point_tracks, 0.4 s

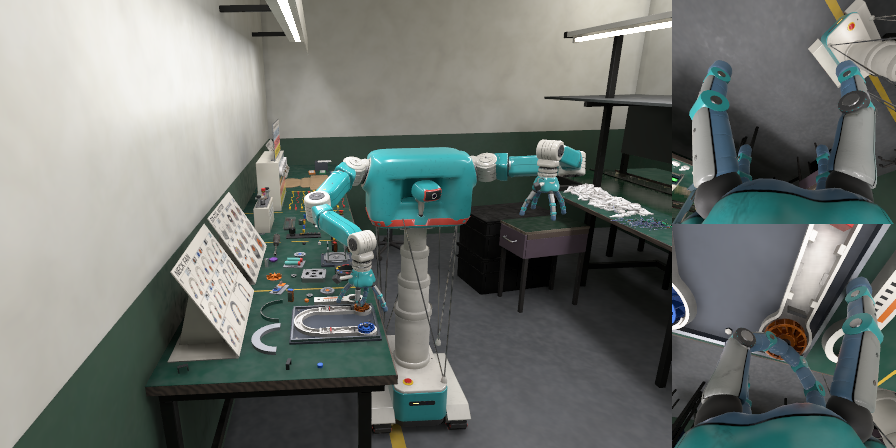R 84 261 1468, 2 96 28, 39 -27 88, 0, tips 0 -4 110, 81 0 119, 0 5 111, -77 0 121. L 720 -43 1585, 2 96 30, -100 3 -3, 126, tips 0 73 123, 73 0 123, 0 -73 123, -73 0 123. Base. Camera 1516, -2 -96 -30
0: (360.9, 269.4, 1.434)
1: (360.0, 305.3, 1.459)
2: (362.1, 302.7, 1.477)
3: (0.000, -0.004, 0.110)
4: (0.081, 0.000, 0.119)
5: (0.000, 0.005, 0.111)
6: (-0.077, 0.000, 0.121)
10: (545.9, 176.8, 1.549)
11: (521.3, 211.5, 1.582)
12: (562.6, 210.1, 1.587)
13: (0.000, 0.073, 0.123)
14: (0.073, 0.000, 0.123)
15: (0.000, -0.073, 0.123)
16: (-0.073, 0.000, 0.123)
base: (0.000, 0.000, 0.000)

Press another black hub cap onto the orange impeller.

0: (361.0, 272.8, 1.437)
1: (360.0, 308.5, 1.463)
2: (362.1, 305.7, 1.481)
3: (0.000, 0.006, 0.102)
4: (0.077, 0.000, 0.122)
5: (0.000, -0.011, 0.097)
6: (-0.076, 0.000, 0.122)
10: (546.0, 177.0, 1.548)
11: (521.3, 211.7, 1.581)
12: (562.6, 210.3, 1.586)
